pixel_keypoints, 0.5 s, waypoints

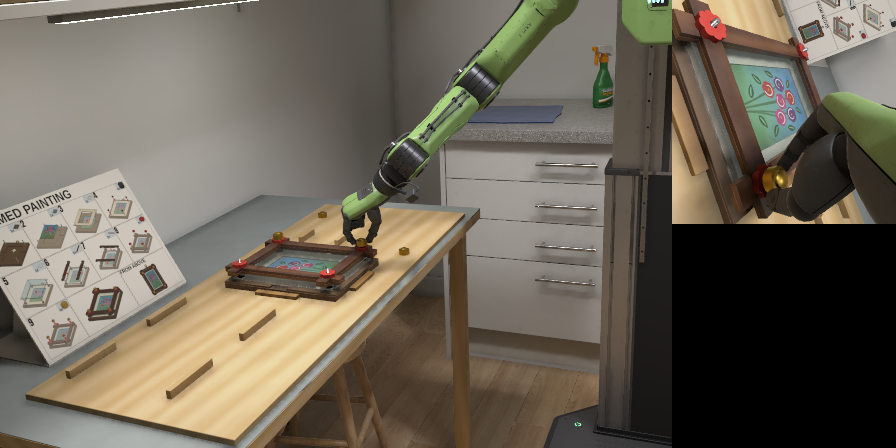R 55 33 1764, 4 77 63, -100 9 -4, 10, tips 14 29 124, 15 63 125, 6 44 64, -10 42 57. Base. Camera 648, -7 -95 -30

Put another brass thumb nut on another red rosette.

R509451514526522497520519506t503514496i502487496m500501499r500501499 B500500500
